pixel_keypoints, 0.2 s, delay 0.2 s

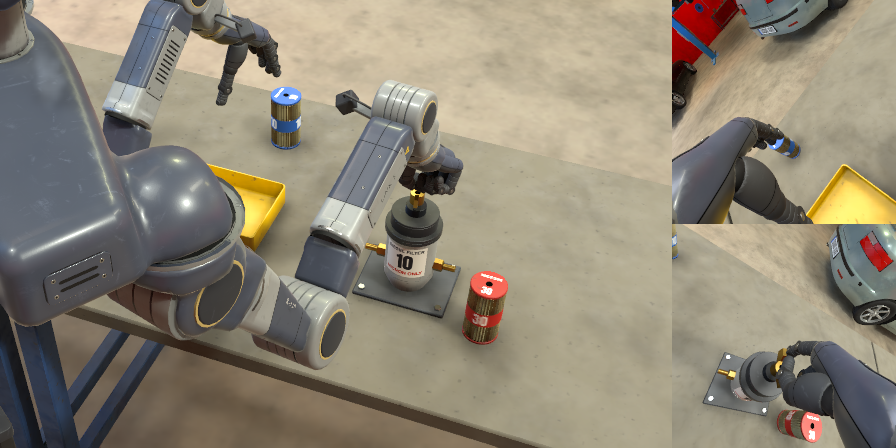R 113 -29 1452, -12 81 57, 56 -42 72, 0, tips 32 78 95, 28 109 122, 5 41 64, -10 38 59, -22 37 54. L -140 -225 1586, -4 74 67, -66 48 -58, 96, tips 15 12 123, 21 -106 124, 4 -106 125, -13 -107 122, -28 -104 102. Base. Camera 1145, 4 -74 -67

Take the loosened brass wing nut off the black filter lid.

R576340491561450493568441493t501500500i500500500m500500500r500500500l501500501 L410191499 B500500500
